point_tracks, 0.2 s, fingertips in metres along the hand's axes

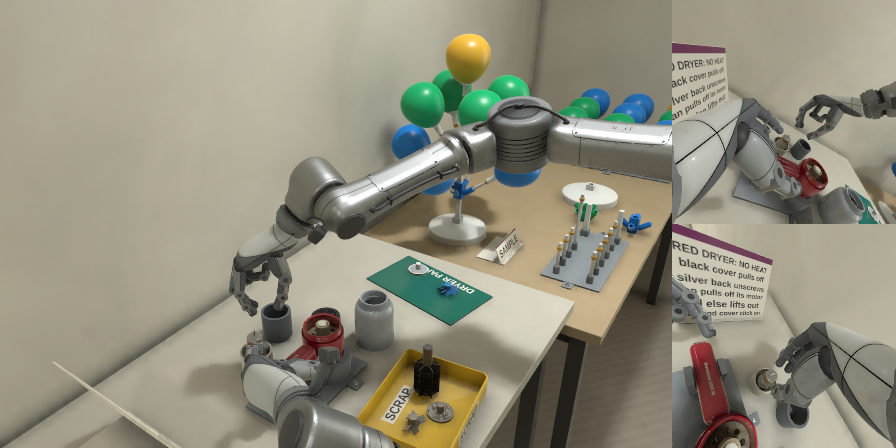R -122 138 1027, 7 90 43, -100 7 0, 26, tips 15 29 134, 26 72 135, 7 72 135, -11 45 70. L -66 193 896, 28 -12 95, 96 10 -27, 55, tips 11 -2 134, 16 -100 135, 6 -47 80, -11 -44 71. Base. Camera 735, -4 -89 -46
0: (255.4, 241.4, 0.975)
1: (277.5, 302.1, 1.027)
2: (250.7, 304.1, 1.027)
3 thumb: (0.015, 0.029, 0.134)
4 index: (0.026, 0.072, 0.135)
5 middle: (0.007, 0.072, 0.135)
6 ring: (-0.011, 0.045, 0.070)
10: (259.3, 381.4, 0.782)
11: (315.0, 355.4, 0.886)
12: (268.3, 347.5, 0.906)
13 thumb: (0.011, -0.002, 0.134)
14 index: (0.016, -0.100, 0.135)
15 middle: (0.006, -0.047, 0.080)
16 ring: (-0.011, -0.044, 0.071)
base: (0.000, 0.000, 0.000)

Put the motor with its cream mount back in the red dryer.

0: (243.5, 251.7, 0.983)
1: (264.5, 311.5, 1.036)
2: (238.3, 311.1, 1.040)
4 index: (0.026, 0.071, 0.135)
6 ring: (-0.011, 0.044, 0.071)
10: (259.4, 381.1, 0.782)
11: (315.2, 355.0, 0.886)
12: (268.4, 347.1, 0.906)
15 middle: (0.006, -0.047, 0.079)
